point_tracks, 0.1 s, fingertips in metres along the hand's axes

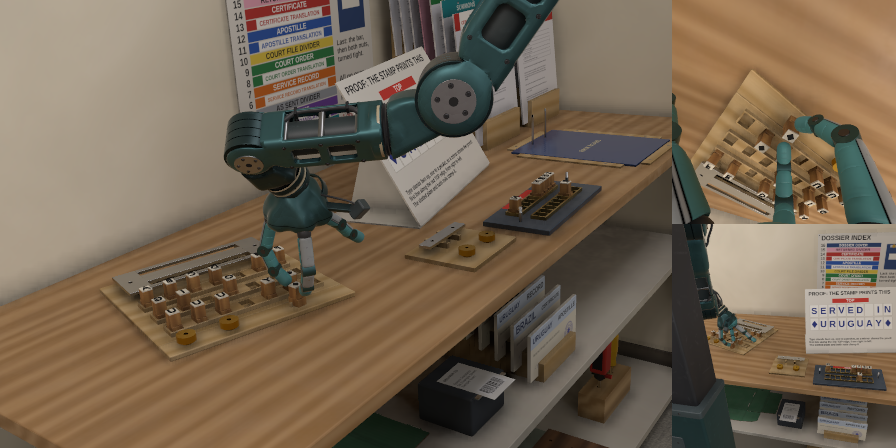R -51 78 1190, 3 89 45, -71 34 -62, 95, tips 0 -121 128, 20 12 153, -20 12 153. Base. Camera 519, -8 -94 -34
0: (295.7, 202.5, 1.136)
1: (328.3, 262.0, 1.226)
2: (270.5, 292.0, 1.154)
3 thumb: (0.000, -0.121, 0.128)
4 index: (0.020, 0.012, 0.153)
5 middle: (-0.020, 0.012, 0.153)
base: (0.000, 0.000, 0.000)

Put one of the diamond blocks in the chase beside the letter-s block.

0: (296.2, 208.1, 1.138)
1: (328.9, 266.8, 1.229)
2: (270.8, 297.3, 1.157)
3 thumb: (0.000, -0.123, 0.126)
4 index: (0.020, 0.012, 0.152)
5 middle: (-0.020, 0.011, 0.153)
